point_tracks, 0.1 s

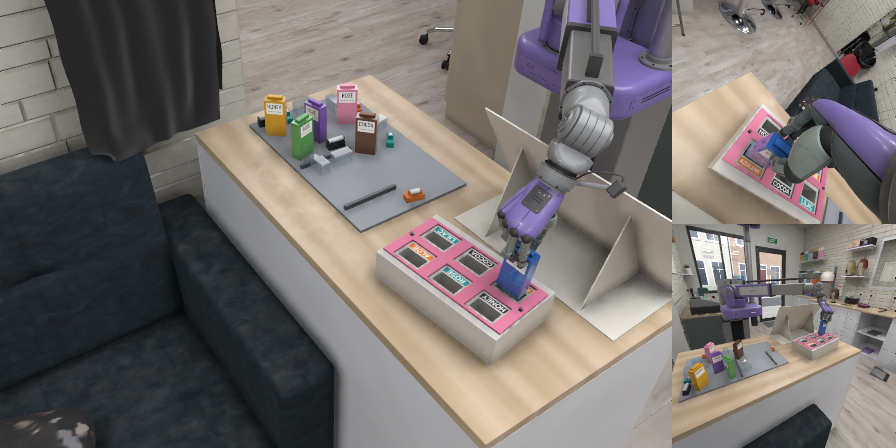R 320 51 1199, 1 65 76, -75 51 -42, 21, tips 16 27 122, 24 63 123, 6 63 123, -8 28 65, -17 30 56. Base. Camera 1869, 1 -76 -65
0: (537.0, 206.1, 1.108)
1: (530.1, 246.8, 1.208)
2: (515.0, 259.3, 1.191)
3: (0.016, 0.027, 0.122)
4: (0.024, 0.063, 0.123)
5: (0.006, 0.063, 0.123)
6: (-0.008, 0.028, 0.065)
7: (-0.017, 0.030, 0.056)
base: (0.000, 0.000, 0.000)

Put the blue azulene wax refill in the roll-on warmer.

0: (538.1, 208.9, 1.110)
1: (528.2, 251.5, 1.206)
2: (518.6, 259.5, 1.195)
3: (0.016, 0.043, 0.117)
4: (0.023, 0.055, 0.121)
5: (0.006, 0.054, 0.119)
6: (-0.008, 0.028, 0.063)
7: (-0.016, 0.031, 0.057)
